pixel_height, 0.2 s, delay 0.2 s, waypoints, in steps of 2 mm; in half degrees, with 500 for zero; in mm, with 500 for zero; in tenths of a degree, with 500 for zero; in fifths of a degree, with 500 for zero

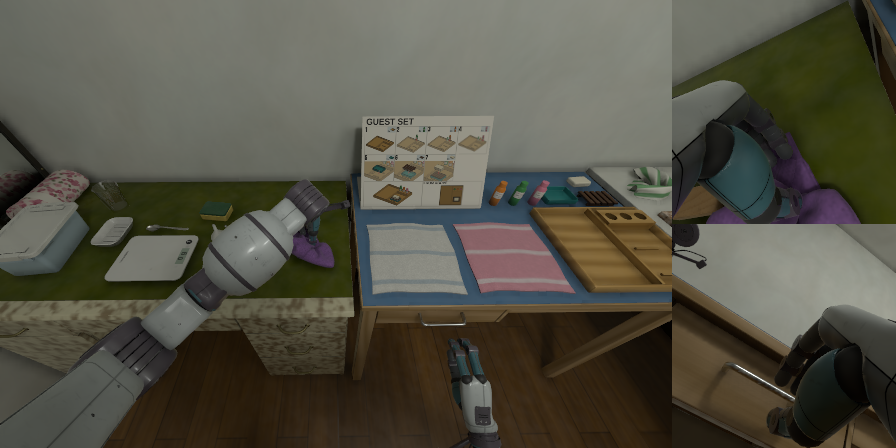R 311 737 249, -1 24 97, 0 -97 24, 26, tips 21 35 153, 30 81 154, 5 81 154. L -85 640 571, 3 100 -6, 35 -7 -93, 36, tips 21 -29 153, 30 -86 154, 6 -86 154. Base. Head 0 46. Camera 1393, 0 72 70, 100 0 0

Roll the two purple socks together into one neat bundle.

R453350328500500500499t500501499i500500500m500501501 L310228376501486500498t500499500i500501500m500500500 B500500500
